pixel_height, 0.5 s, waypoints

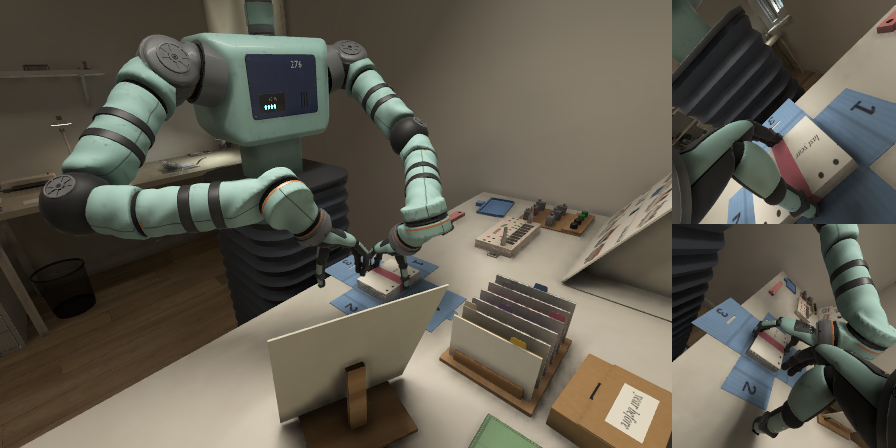R -8 329 497, 0 100 0, 89 0 47, 68, tips 13 -1 105, 18 79 105, 4 80 105. L 96 401 596, 4 100 5, 68 0 -73, 79, tips 12 7 104, 18 -86 105, 3 -84 106. Base. Camera 422, -2 41 91, 100 6 0

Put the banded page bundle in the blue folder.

R341274093500502500501t500499500i500500500m500500500 L388275020500500500501t501507498i500493497m500493499 B500499500
